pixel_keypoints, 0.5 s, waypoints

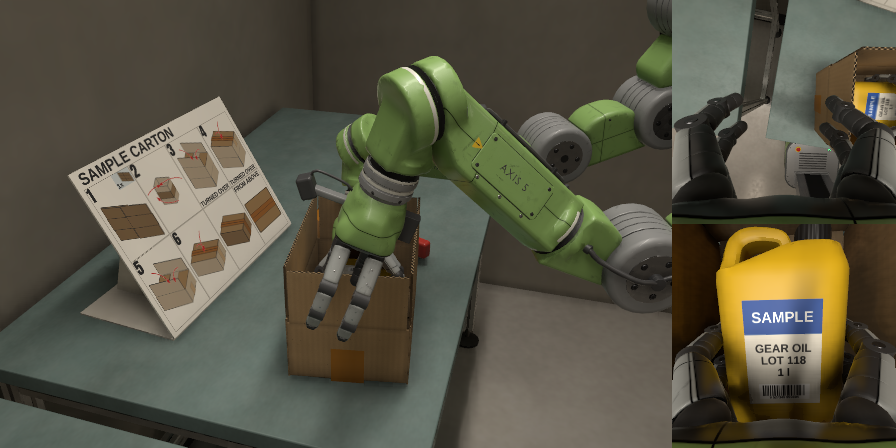R 36 124 1044, -4 99 14, -99 -6 15, 109, tips 18 -63 147, 18 63 146, -18 63 147, -18 -63 146. L 2 85 760, -33 81 49, 15 -47 87, 91, tips 18 54 146, 18 -53 146, -18 -54 147, -18 54 147. Base. Camera 651, -1 -88 -47

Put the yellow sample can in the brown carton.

R525503499563618499480607500t500496500i500503500m500503500r500496500 L537482500t500500500i500500500m500500500r500500500
